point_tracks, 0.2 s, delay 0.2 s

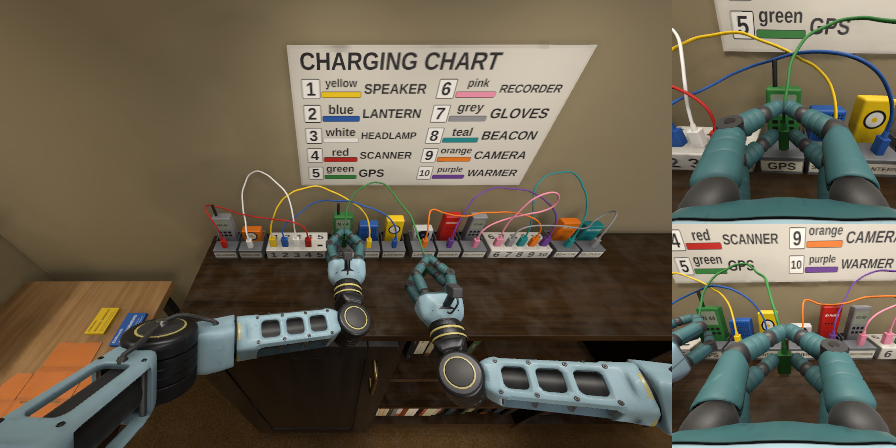R 194 92 580, -1 -68 73, 100 0 1, 0, tips 19 -2 130, 19 6 132, -19 14 131, -19 -13 131. L 21 36 667, -3 -72 70, 100 -2 1, 0, tips 19 5 130, 19 -8 130, -19 -13 131, -19 13 131. Base. Head 0 43. Camera 572, 0 -73 -68
0: (441.5, 317.5, 0.492)
1: (420.3, 265.4, 0.580)
2: (429.6, 265.4, 0.580)
3: (0.019, -0.002, 0.130)
4: (0.019, 0.006, 0.132)
5: (-0.019, 0.014, 0.131)
6: (-0.019, -0.013, 0.131)
10: (346.2, 278.9, 0.584)
11: (347.5, 237.3, 0.667)
12: (339.5, 237.5, 0.667)
13: (0.019, 0.005, 0.130)
14: (0.019, -0.008, 0.130)
15: (-0.019, -0.013, 0.131)
16: (-0.019, 0.013, 0.131)
base: (0.000, 0.000, 0.000)
head: (0.001, 0.750)

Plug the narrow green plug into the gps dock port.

0: (441.5, 317.4, 0.492)
1: (420.3, 265.3, 0.579)
2: (429.5, 265.3, 0.580)
3: (0.019, 0.024, 0.111)
4: (0.019, -0.035, 0.097)
5: (-0.019, -0.025, 0.103)
6: (-0.019, 0.026, 0.103)
10: (345.1, 273.3, 0.593)
11: (346.9, 233.2, 0.678)
12: (339.0, 233.3, 0.678)
13: (0.019, 0.004, 0.129)
14: (0.019, -0.004, 0.129)
15: (-0.019, -0.009, 0.129)
16: (-0.019, 0.009, 0.129)
head: (0.002, 0.750)
